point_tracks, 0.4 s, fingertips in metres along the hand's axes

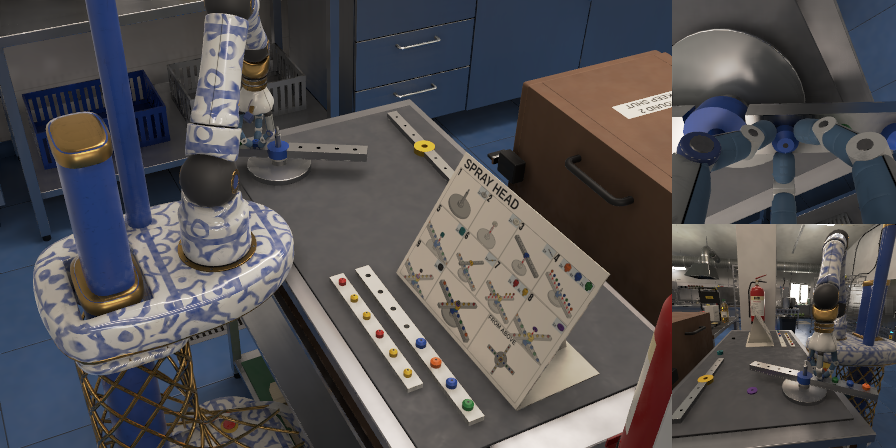R -196 -207 2099, -3 79 61, -82 -37 44, 18, tips 0 -16 147, 15 9 147, -15 8 147. Base. Camera 1206, 0 -79 -61
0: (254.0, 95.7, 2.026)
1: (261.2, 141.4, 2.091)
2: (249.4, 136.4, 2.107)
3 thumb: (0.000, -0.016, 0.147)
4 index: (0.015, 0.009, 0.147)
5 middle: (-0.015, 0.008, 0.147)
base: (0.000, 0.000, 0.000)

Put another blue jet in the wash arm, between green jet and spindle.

0: (254.0, 95.7, 2.026)
1: (262.3, 141.9, 2.089)
2: (248.3, 135.9, 2.109)
3 thumb: (0.000, -0.019, 0.147)
4 index: (0.019, 0.011, 0.147)
5 middle: (-0.017, 0.010, 0.147)
